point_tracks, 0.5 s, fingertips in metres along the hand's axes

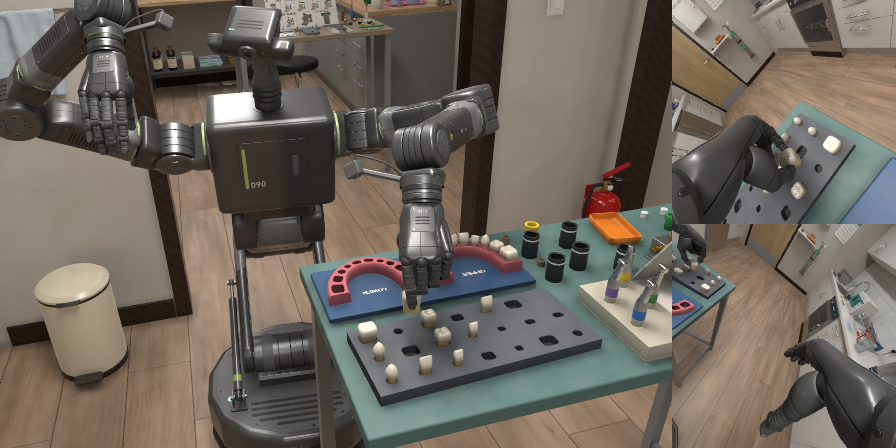R -362 -153 1019, 4 88 47, 15 46 -87, 96, tips 15 -12 123, 21 106 124, 4 106 125, -13 107 122, -28 104 102. L 115 106 892, 4 88 47, 7 -47 88, 9, tips 15 -30 124, 16 -66 125, 7 -44 67, -10 -40 59, -21 -41 53. Base. Camera 617, -4 -88 -47
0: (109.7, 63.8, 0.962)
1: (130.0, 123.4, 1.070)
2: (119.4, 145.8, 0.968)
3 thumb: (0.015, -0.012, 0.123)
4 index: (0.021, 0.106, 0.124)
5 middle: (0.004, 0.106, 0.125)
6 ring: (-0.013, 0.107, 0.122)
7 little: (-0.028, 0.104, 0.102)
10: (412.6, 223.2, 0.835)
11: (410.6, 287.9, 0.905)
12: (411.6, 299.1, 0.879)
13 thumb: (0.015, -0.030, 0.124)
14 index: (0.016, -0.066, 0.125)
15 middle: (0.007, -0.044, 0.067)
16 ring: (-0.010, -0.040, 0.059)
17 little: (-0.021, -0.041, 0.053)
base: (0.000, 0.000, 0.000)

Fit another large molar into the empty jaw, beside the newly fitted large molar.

0: (110.1, 63.6, 0.962)
1: (130.4, 123.2, 1.070)
2: (119.8, 145.6, 0.969)
10: (412.3, 192.9, 0.914)
11: (413.8, 256.6, 0.977)
12: (406.8, 261.7, 0.964)
13 thumb: (0.016, -0.040, 0.121)
14 index: (0.017, -0.056, 0.122)
15 middle: (0.007, -0.045, 0.063)
16 ring: (-0.010, -0.042, 0.056)
17 little: (-0.022, -0.042, 0.051)
